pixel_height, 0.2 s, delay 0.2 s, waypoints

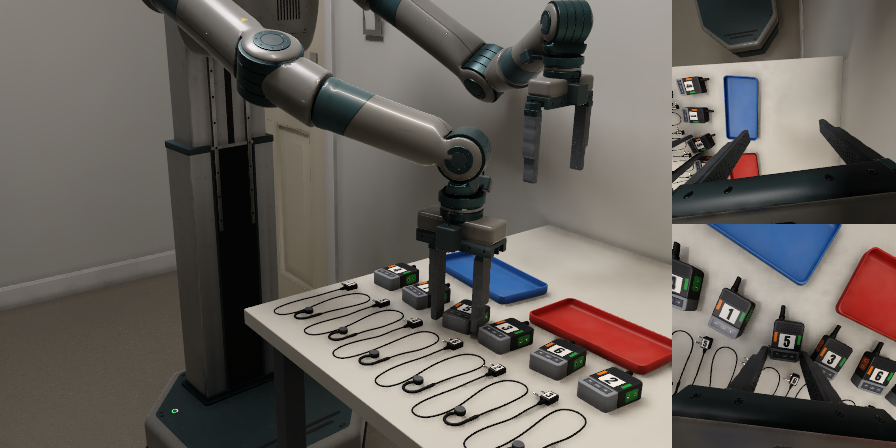R 181 506 1042, 0 100 0, 76 0 -65, 60. L 391 340 1302, 0 100 0, 78 0 62, 128. Camera 529, 0 32 95, 100 2 0

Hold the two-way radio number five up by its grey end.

R456320015499499500500 L553168189500500500500
